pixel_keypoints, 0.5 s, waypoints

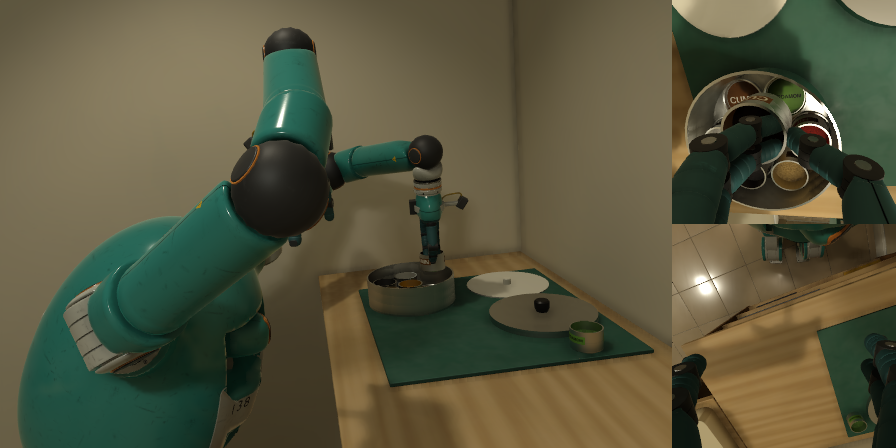R -39 -2 815, 11 97 21, 22 -23 95, 126, tips 0 -75 146, 12 74 147, -12 74 147. L 215 69 1252, 12 93 34, -7 35 -94, 0, tips 0 9 145, 12 -7 146, -12 -8 146. Base. Camera 476, -10 -97 -21

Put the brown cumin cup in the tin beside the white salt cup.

R463373500 L587463540591538539591534539t500476485i500519490m500519490 B500500500
